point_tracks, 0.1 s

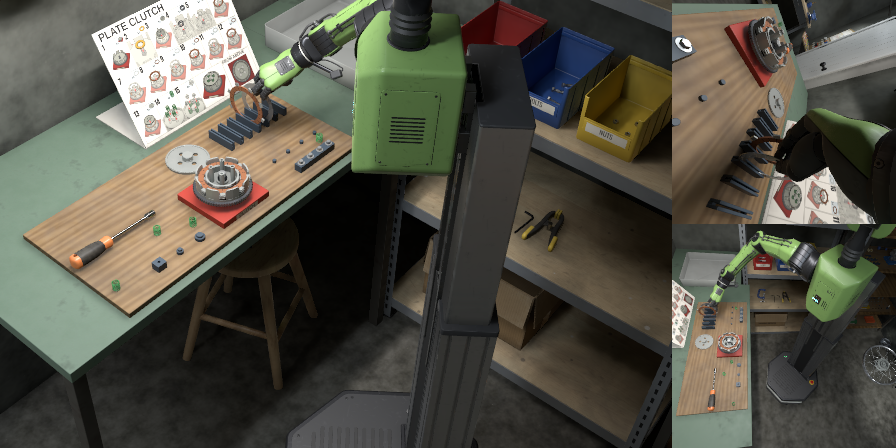R -175 -323 2297, -42 28 86, -76 42 -50, 0, tips 15 41 123, 23 52 124, 6 54 124, -10 40 61. Base. Camera 2317, 4 -73 -69
0: (282.1, 71.3, 2.193)
1: (267.3, 90.6, 2.302)
2: (260.9, 93.4, 2.292)
3: (0.015, 0.041, 0.123)
4: (0.023, 0.052, 0.124)
5: (0.006, 0.054, 0.124)
6: (-0.010, 0.040, 0.061)
base: (0.000, 0.000, 0.000)

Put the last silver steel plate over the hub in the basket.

0: (283.3, 70.7, 2.193)
1: (267.0, 89.4, 2.300)
2: (260.8, 92.5, 2.290)
3: (0.018, 0.060, 0.116)
4: (0.021, 0.044, 0.121)
5: (0.005, 0.044, 0.119)
6: (-0.010, 0.041, 0.058)
